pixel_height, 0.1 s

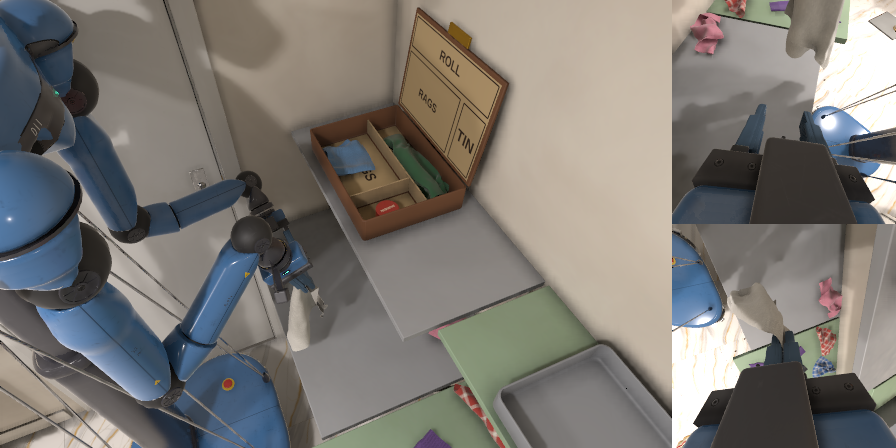R -111 849 565, 35 93 14, 87 -37 33, 6. L -194 1018 773, 43 63 -64, -87 11 -47, 50. Base. Camera 1196, -4 75 65, 100 5 0

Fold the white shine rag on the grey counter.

R305283347500500500494 B500500500
